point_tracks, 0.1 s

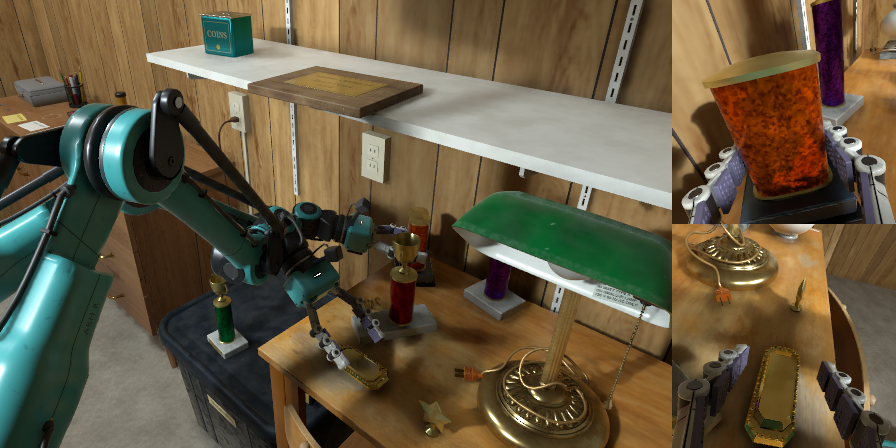R 38 207 854, 59 77 -22, -69 35 -63, 76. L 182 50 1115, 97 23 1, -10 48 -87, 72. Camera 658, 0 -87 -49
0: (316.2, 287.9, 0.880)
1: (375.6, 330.8, 0.884)
2: (338.2, 359.4, 0.824)
10: (364.6, 233.4, 1.113)
11: (418.1, 256.9, 1.075)
12: (416.4, 235.2, 1.155)

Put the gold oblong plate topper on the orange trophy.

0: (315.5, 295.4, 0.890)
1: (374.3, 337.8, 0.894)
2: (337.3, 366.5, 0.834)
10: (364.6, 233.4, 1.113)
11: (418.0, 255.6, 1.079)
12: (416.5, 236.2, 1.151)
